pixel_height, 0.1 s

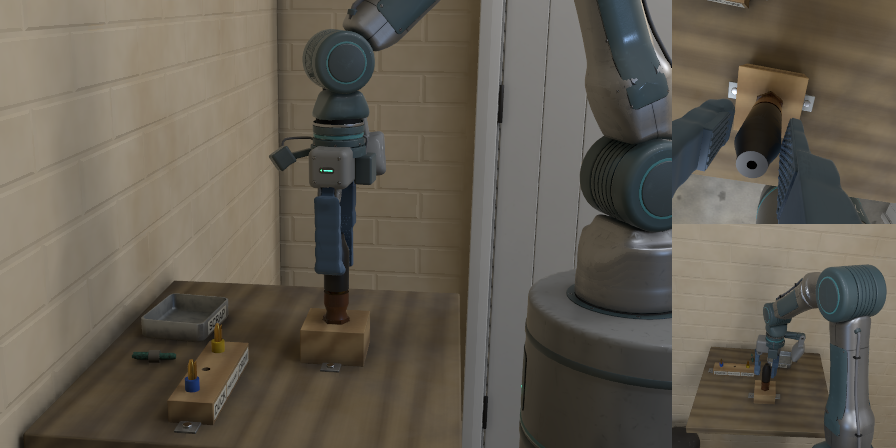R 5 325 1077, 1 100 0, 24 0 97, 41. Camera 449, 0 25 97, 100 0 0

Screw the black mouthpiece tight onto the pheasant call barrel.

R335257124500467501500
